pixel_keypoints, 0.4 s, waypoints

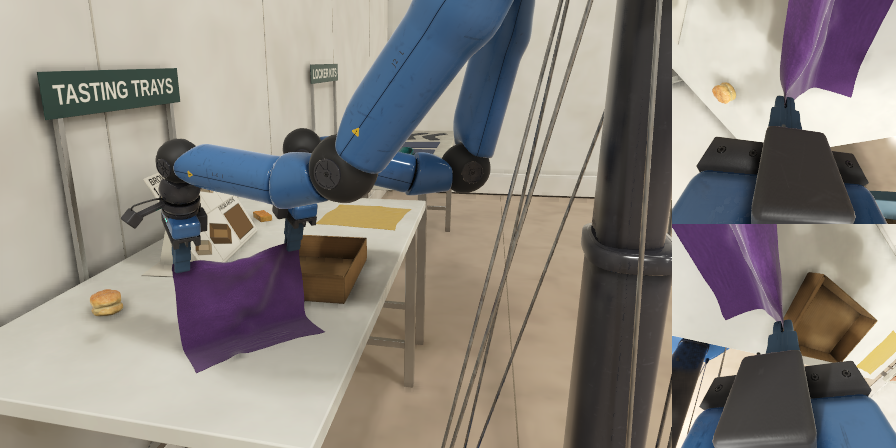R -92 41 1151, -13 82 55, -45 -55 70, 2. L -297 77 1045, -14 82 55, 45 55 -70, 2. Base. Camera 531, -2 -96 -28

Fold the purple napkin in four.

R455481538453555534448543537 L342507542345587538342574541 B500500500
